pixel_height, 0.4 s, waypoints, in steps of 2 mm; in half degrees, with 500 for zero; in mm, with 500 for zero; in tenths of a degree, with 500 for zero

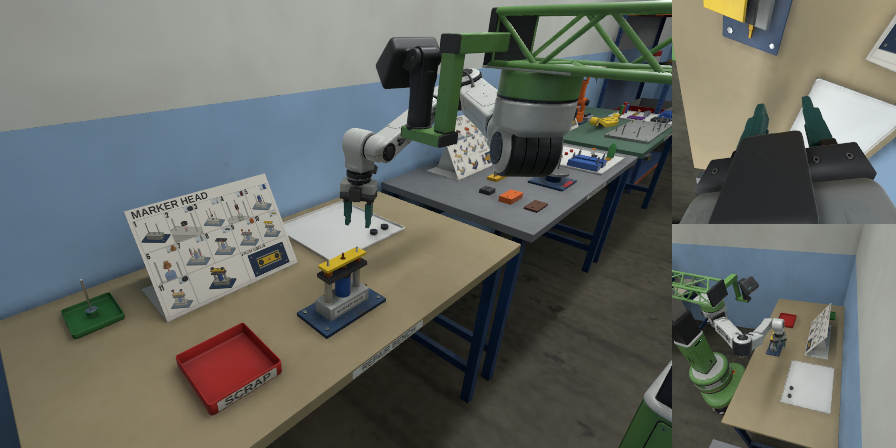R 62 500 1006, 0 100 0, -95 0 31, 48. Base. Camera 1484, 0 45 89, 100 0 0

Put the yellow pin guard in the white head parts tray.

R343242499500555500500 B500500500
